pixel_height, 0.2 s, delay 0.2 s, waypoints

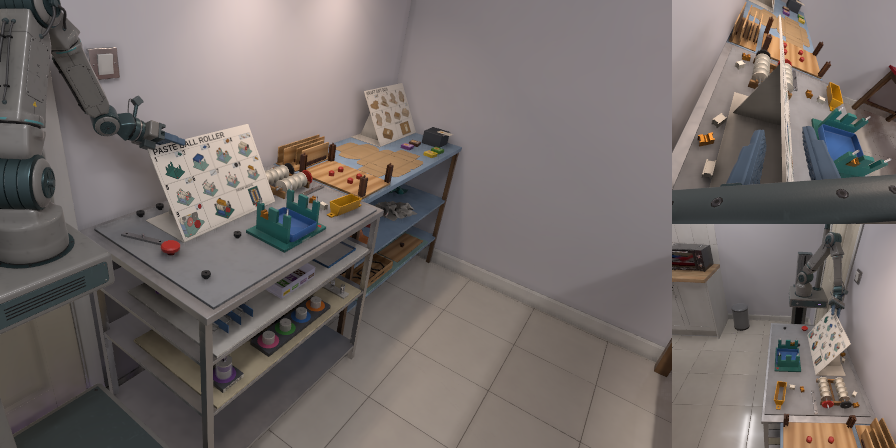R -440 535 1392, 69 43 59, 72 -49 -49, 36. Base. Camera 804, 6 48 88, 99 -12 0

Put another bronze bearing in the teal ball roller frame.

R176144265500500500464 B500500501
